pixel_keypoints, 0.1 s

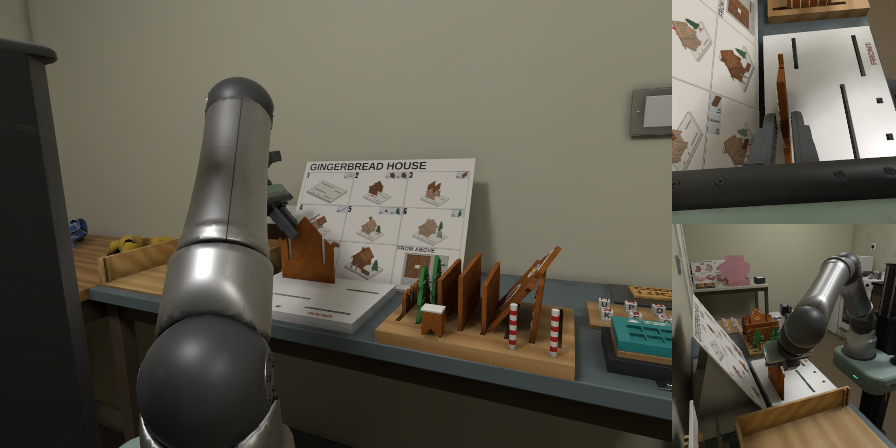R -89 18 924, 64 74 -19, -46 17 -87, 14. Base. Camera 299, -4 -98 -18

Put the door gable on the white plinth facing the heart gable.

R420431499
